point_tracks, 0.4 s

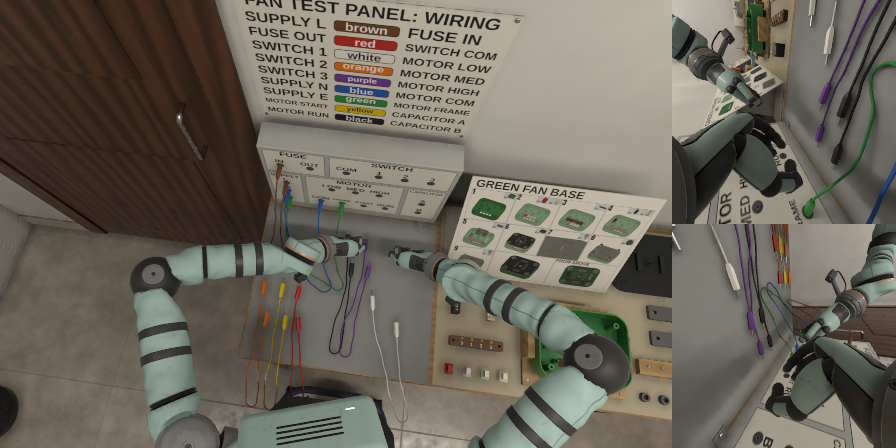R 176 64 1093, 5 -32 94, -100 -8 3, 10, tips 14 23 90, 14 56 91, 5 37 62. L 31 37 1111, 9 -32 94, -99 -13 5, 10, tips 14 -23 91, 15 -55 92, 6 -37 62. Base. Camera 1146, 0 -36 -93
0: (411.5, 269.5, 0.980)
1: (412.3, 249.5, 1.092)
2: (400.1, 248.5, 1.093)
3: (0.014, 0.023, 0.090)
4: (0.014, 0.056, 0.091)
5: (0.005, 0.037, 0.062)
10: (344.1, 256.4, 0.998)
11: (341.3, 236.8, 1.112)
12: (353.3, 238.5, 1.110)
13: (0.014, -0.023, 0.091)
14: (0.015, -0.055, 0.092)
15: (0.006, -0.037, 0.062)
base: (0.000, 0.000, 0.000)

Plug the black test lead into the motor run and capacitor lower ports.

0: (397.2, 254.7, 0.996)
1: (399.5, 236.0, 1.108)
2: (387.4, 235.2, 1.109)
3: (0.014, 0.024, 0.090)
4: (0.014, 0.057, 0.091)
5: (0.006, 0.037, 0.062)
10: (343.7, 256.2, 0.998)
11: (341.1, 236.7, 1.112)
12: (353.0, 238.3, 1.111)
13: (0.014, -0.023, 0.090)
14: (0.014, -0.056, 0.092)
